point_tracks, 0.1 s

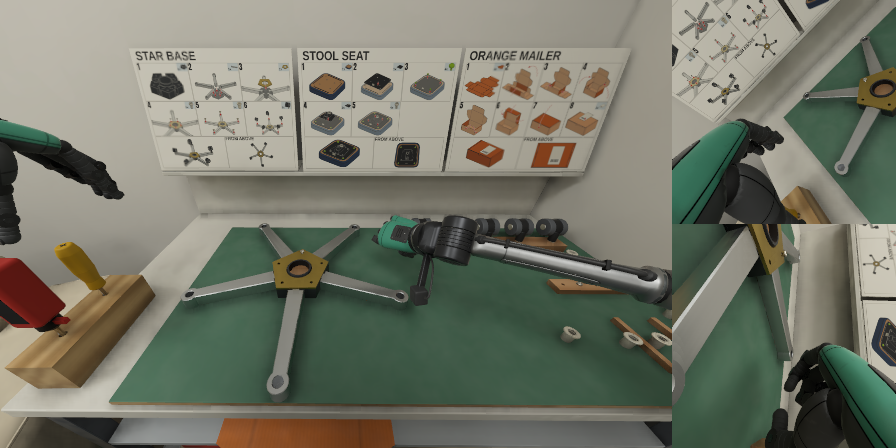R 150 62 565, 30 30 90, -85 -35 40, 11, tips 18 29 107, 17 65 108, 7 43 74, -10 40 66, -21 39 59. L -362 -20 303, 1 84 54, -20 53 -82, 96, tips 15 12 123, 21 -106 124, 4 -106 125, -13 -107 122, -28 -104 102. Base. Head 0 20. Camera 433, 0 -84 -54
0: (390.8, 235.6, 0.456)
1: (400.3, 249.9, 0.559)
2: (388.7, 245.2, 0.571)
3: (0.018, 0.029, 0.107)
4: (0.017, 0.065, 0.108)
5: (0.007, 0.043, 0.074)
6: (-0.010, 0.040, 0.066)
7: (-0.021, 0.039, 0.059)
10: (-6.2, 109.8, 0.239)
11: (7.2, 232.8, 0.256)
12: (111.1, 190.9, 0.351)
13: (0.015, 0.012, 0.123)
14: (0.021, -0.106, 0.124)
15: (0.004, -0.106, 0.125)
16: (-0.013, -0.107, 0.122)
17: (-0.028, -0.104, 0.102)
base: (0.000, 0.000, 0.000)
head: (0.001, 0.352)

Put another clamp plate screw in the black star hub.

0: (411.4, 234.4, 0.455)
1: (417.2, 252.5, 0.554)
2: (405.3, 247.3, 0.567)
10: (-5.9, 109.5, 0.238)
11: (7.4, 232.6, 0.255)
12: (111.4, 190.8, 0.351)
base: (0.000, 0.000, -0.001)
